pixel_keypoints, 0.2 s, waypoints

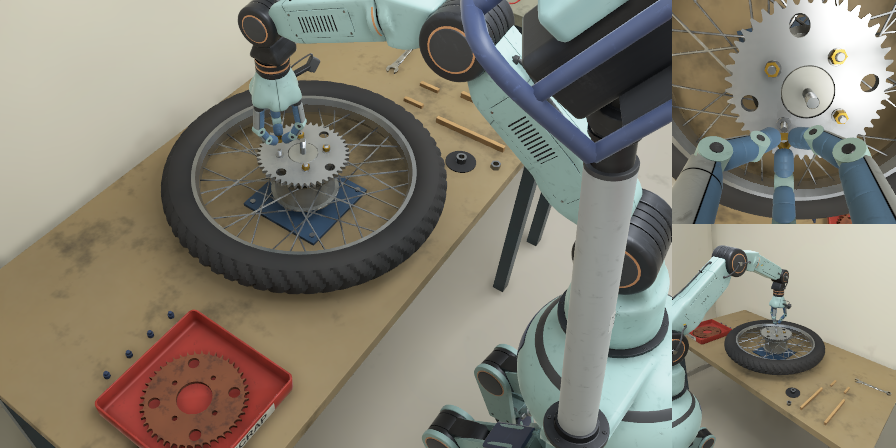R -105 -167 1348, 1 65 76, 22 74 -63, 9, tips 0 -12 146, 11 7 147, -12 7 146. Base. Camera 1083, -1 -66 -75

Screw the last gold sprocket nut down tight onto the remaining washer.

R437292500441363497442373502t500503499i497498499m503497499 B500500500
